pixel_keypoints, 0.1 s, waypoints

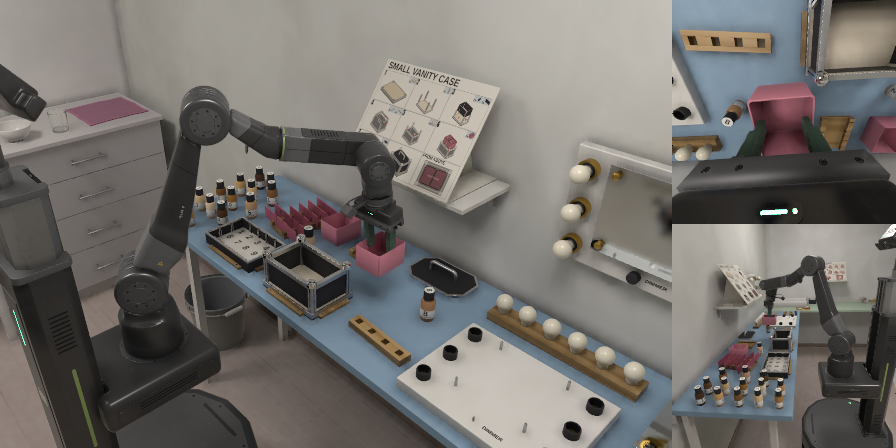R 106 52 1396, 9 81 58, -71 -36 61, 51. Base. Camera 908, 0 -87 -50

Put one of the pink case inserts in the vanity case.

R530466497546538496521520499 B500500500
